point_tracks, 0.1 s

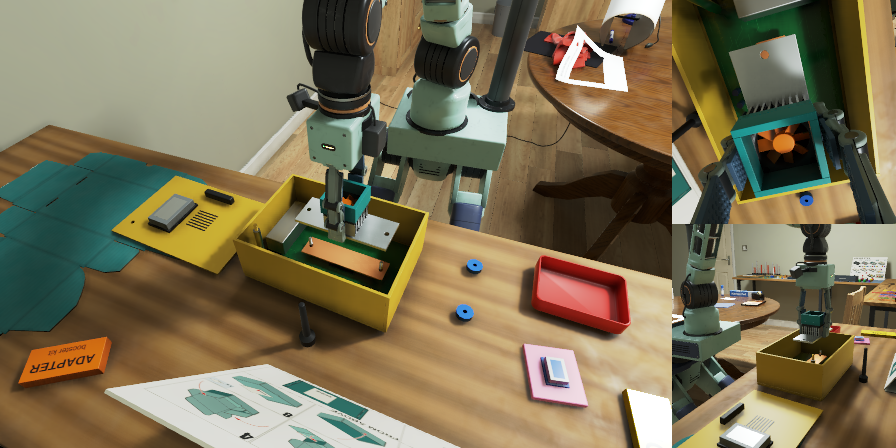R 16 -15 592, 3 71 70, 43 -65 63, 59. Base. Camera 545, -4 -71 -71
0: (344.3, 148.1, 0.507)
1: (334.6, 230.1, 0.567)
2: (355.5, 198.1, 0.617)
base: (0.000, 0.000, 0.000)

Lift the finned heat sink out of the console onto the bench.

0: (363.6, 151.4, 0.472)
1: (352.5, 236.4, 0.534)
2: (370.5, 205.7, 0.578)
